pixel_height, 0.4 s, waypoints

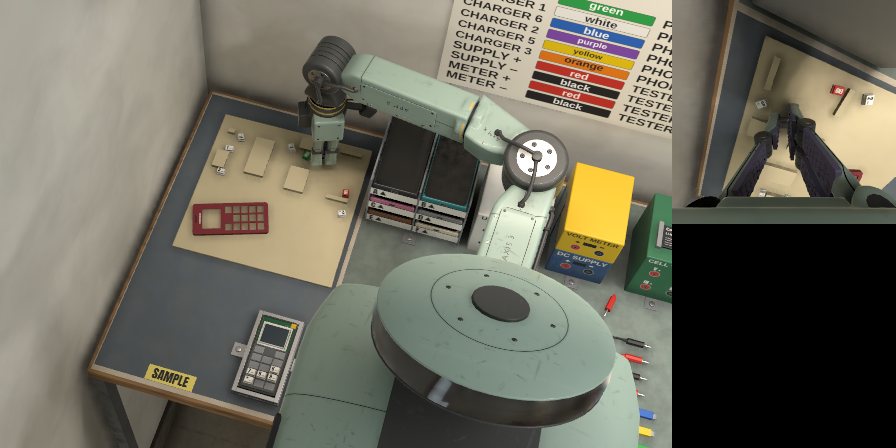R 58 1485 1028, 0 100 0, 11 0 -99, 9. Base. Camera 1525, 5 86 51, 100 -5 0

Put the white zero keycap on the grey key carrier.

R312175071500459500499 B500500500
